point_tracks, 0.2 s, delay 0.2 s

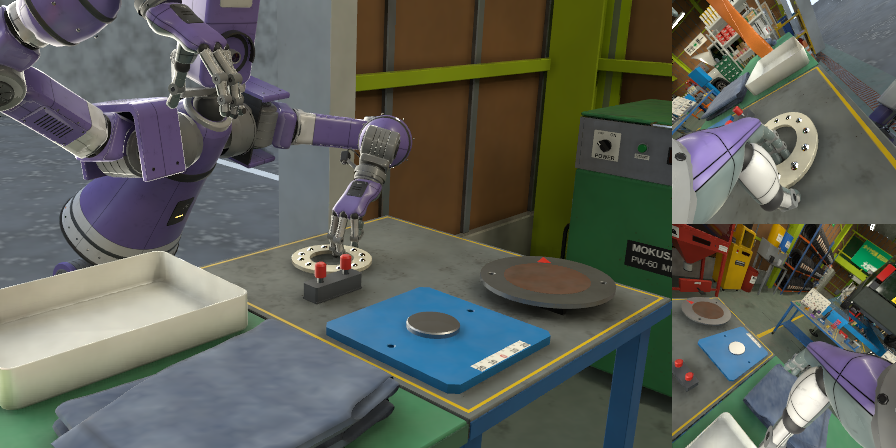R -184 -169 1048, -1 95 30, 85 16 -49, 96, tips 15 -12 123, 21 106 124, 4 106 125, -13 107 122. L 23 47 1505, -1 96 29, 50 -25 83, 44, tips 15 -17 124, 24 -76 125, 6 -76 125, -10 -40 67. Base. Camera 505, 1 -96 -30
0: (199.7, 13.7, 1.012)
1: (172.4, 99.2, 1.077)
2: (236.0, 106.2, 1.019)
3: (0.015, -0.012, 0.123)
4: (0.021, 0.106, 0.124)
5: (0.004, 0.106, 0.125)
6: (-0.013, 0.107, 0.122)
10: (347.3, 188.7, 1.470)
11: (353.9, 242.2, 1.532)
12: (338.3, 251.0, 1.479)
13: (0.015, -0.017, 0.124)
14: (0.024, -0.076, 0.125)
15: (0.006, -0.076, 0.125)
16: (-0.010, -0.040, 0.067)
base: (0.000, 0.000, 0.000)

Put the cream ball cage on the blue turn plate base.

0: (199.7, 13.5, 1.012)
1: (172.4, 99.1, 1.076)
2: (236.0, 106.1, 1.019)
10: (347.7, 189.0, 1.471)
11: (352.8, 243.3, 1.528)
12: (340.0, 250.4, 1.484)
13: (0.015, -0.022, 0.124)
14: (0.024, -0.070, 0.125)
15: (0.006, -0.068, 0.125)
16: (-0.011, -0.040, 0.066)
